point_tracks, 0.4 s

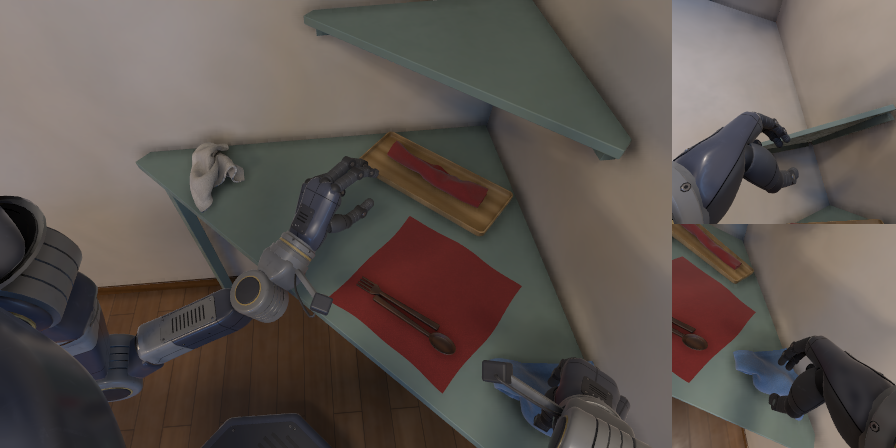R 299 248 574, 5 59 81, 67 -62 41, 45, tips 15 17 124, 24 77 125, 6 77 126, -10 40 66, -22 39 59. L 50 -57 661, 76 -35 55, 3 86 51, 40, tips 15 -19 124, 24 -74 125, 6 -75 125, -10 -41 66, -21 -39 60. Base. Camera 776, -5 -59 -81
0: (589.0, 376.1, 0.478)
1: (539.3, 420.5, 0.561)
2: (560.6, 382.9, 0.588)
3: (0.015, 0.017, 0.124)
4: (0.024, 0.077, 0.125)
5: (0.006, 0.077, 0.126)
6: (-0.010, 0.040, 0.066)
7: (-0.022, 0.039, 0.059)
10: (306.7, 213.1, 0.594)
11: (366.1, 204.3, 0.676)
12: (366.5, 170.3, 0.645)
13: (0.015, -0.019, 0.124)
14: (0.024, -0.074, 0.125)
15: (0.006, -0.075, 0.125)
16: (-0.010, -0.041, 0.066)
17: (-0.021, -0.039, 0.060)
base: (0.000, 0.000, 0.000)

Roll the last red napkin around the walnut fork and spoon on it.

0: (589.1, 376.3, 0.478)
1: (539.3, 420.6, 0.561)
2: (560.7, 382.9, 0.588)
4: (0.025, 0.077, 0.126)
5: (0.006, 0.078, 0.125)
7: (-0.021, 0.040, 0.059)
10: (310.6, 233.9, 0.570)
11: (385.1, 229.7, 0.627)
12: (389.0, 197.2, 0.589)
